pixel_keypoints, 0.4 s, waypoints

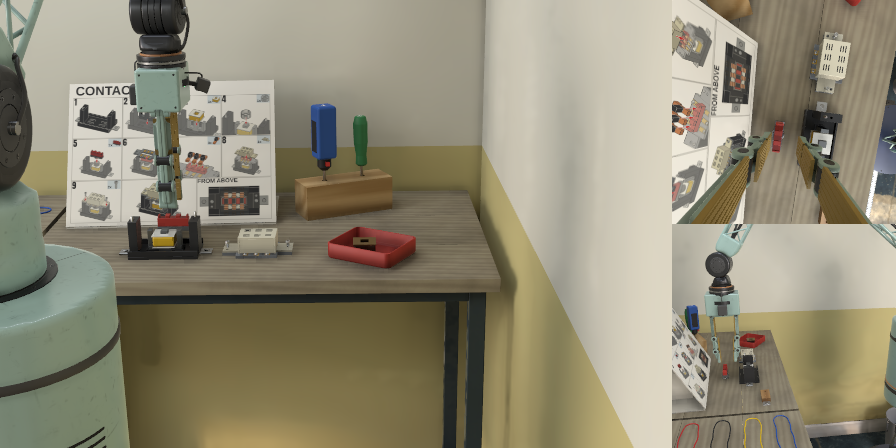R -315 -62 1942, 2 96 30, -2 30 -96, 46. Base. Camera 637, -2 -95 -31

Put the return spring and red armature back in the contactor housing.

R331357505339441506333455506 B500500500
